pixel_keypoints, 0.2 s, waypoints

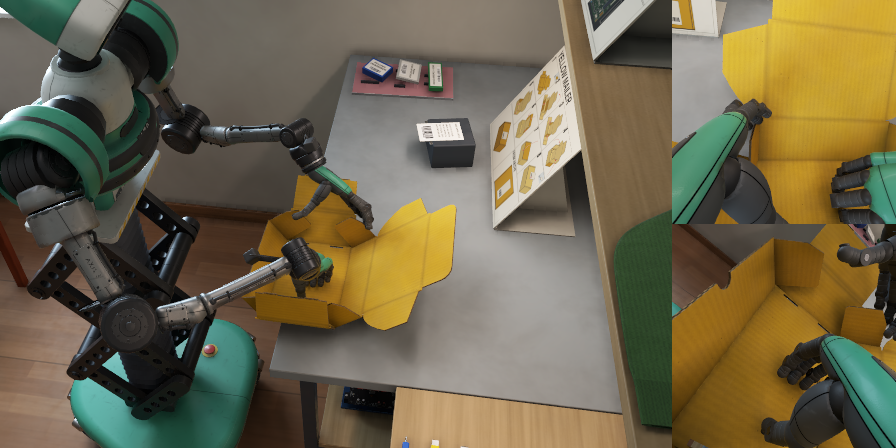R -66 147 1547, 0 77 64, 16 -63 76, 47, tips 15 16 124, 21 77 125, 5 77 125, -12 78 122, -28 80 109. L -9 7 1581, -14 99 5, -97 -13 -21, 96, tips 15 36 106, 21 -130 107, 4 -131 108, -13 -131 105, -30 -123 86. Base. Camera 2000, -1 -72 -70

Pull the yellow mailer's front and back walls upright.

R467545504465622503471593501t500500500i500494501m500501500r500500500l500500500 L492424500460498500510508500t500500501i500500500m500501500r500500500l500499498 B500500500
